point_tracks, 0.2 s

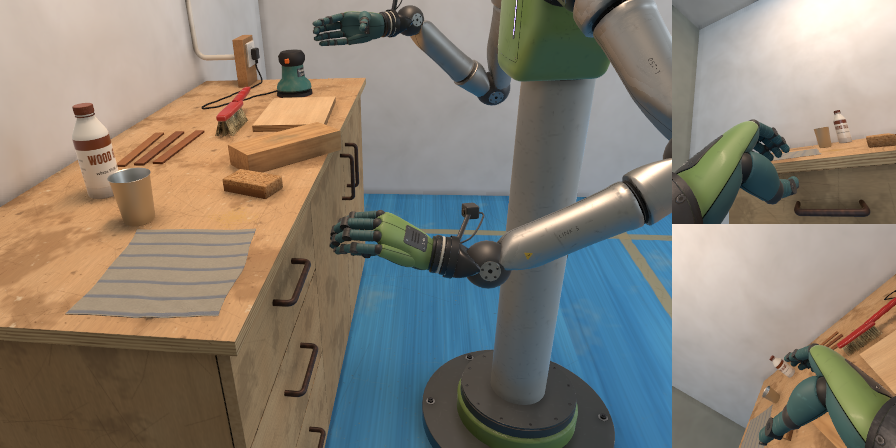R 9 -456 1251, -42 46 -78, -91 -17 39, 96, tips 15 -12 123, 21 106 124, 4 106 125, -13 107 122, -28 104 102. L 20 28 885, -81 20 56, 55 60 58, 38, tips 15 -21 124, 21 -73 126, 4 -73 125, -12 -74 122, -28 -76 109. Camera 646, -5 -89 -45
0: (358.9, 17.3, 1.345)
1: (362.1, 26.8, 1.229)
2: (316.5, 25.1, 1.273)
3: (0.015, -0.012, 0.123)
4: (0.021, 0.106, 0.124)
5: (0.004, 0.106, 0.125)
6: (-0.013, 0.107, 0.122)
7: (-0.028, 0.104, 0.102)
10: (412.4, 225.1, 0.819)
11: (356.7, 249.8, 0.902)
12: (337.8, 229.5, 0.869)
13: (0.015, -0.021, 0.124)
14: (0.021, -0.073, 0.126)
15: (0.004, -0.073, 0.125)
16: (-0.012, -0.074, 0.122)
17: (-0.028, -0.076, 0.109)

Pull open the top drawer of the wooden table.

0: (358.9, 17.3, 1.345)
1: (362.1, 26.8, 1.229)
2: (316.5, 25.1, 1.274)
10: (402.4, 239.7, 0.841)
11: (351.3, 266.4, 0.924)
12: (332.4, 243.4, 0.898)
13: (0.015, -0.020, 0.125)
